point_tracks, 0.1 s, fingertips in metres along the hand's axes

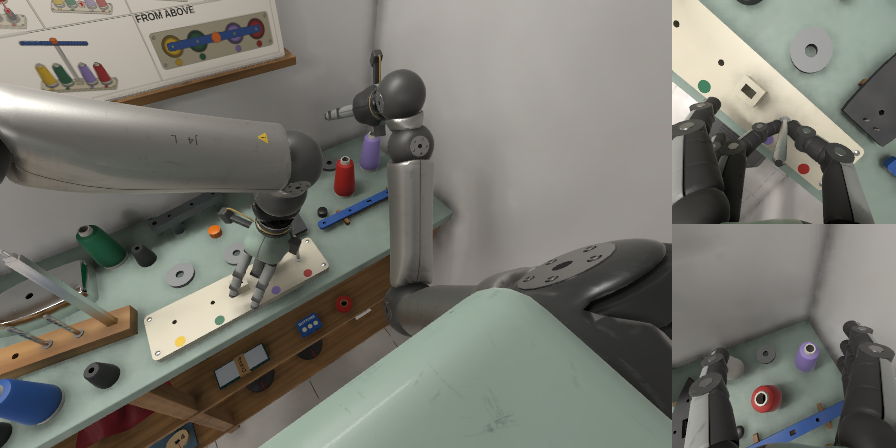R 59 -259 695, -18 -25 95, 97 -18 14, 126, tips 0 -75 145, 23 74 147, 0 74 147, -23 74 147. L -144 84 613, -27 57 77, 36 -69 63, 2, tips 0 11 144, 23 -77 145, 0 -8 146, -23 -78 145. Base. Camera 589, 0 -62 -78
0: (376.9, 104.4, 0.581)
1: (329.8, 114.8, 0.685)
2: (390.7, 106.8, 0.705)
3 thumb: (0.000, -0.075, 0.145)
4 index: (0.023, 0.074, 0.147)
5 middle: (0.000, 0.074, 0.147)
6 ring: (-0.023, 0.074, 0.147)
10: (270.8, 232.0, 0.520)
11: (267.0, 260.3, 0.620)
12: (261.6, 268.5, 0.606)
13 thumb: (0.000, 0.011, 0.144)
14 index: (0.023, -0.077, 0.145)
15 middle: (0.000, -0.008, 0.146)
16 ring: (-0.023, -0.078, 0.145)
base: (0.000, 0.000, 0.000)

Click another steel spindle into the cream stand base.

0: (376.8, 104.4, 0.581)
1: (329.7, 114.9, 0.685)
2: (390.6, 106.7, 0.705)
10: (271.7, 233.2, 0.523)
11: (267.6, 261.4, 0.622)
12: (262.6, 269.0, 0.610)
13 thumb: (0.000, -0.010, 0.133)
14 index: (0.023, -0.079, 0.145)
15 middle: (0.000, 0.023, 0.126)
16 ring: (-0.023, -0.079, 0.145)
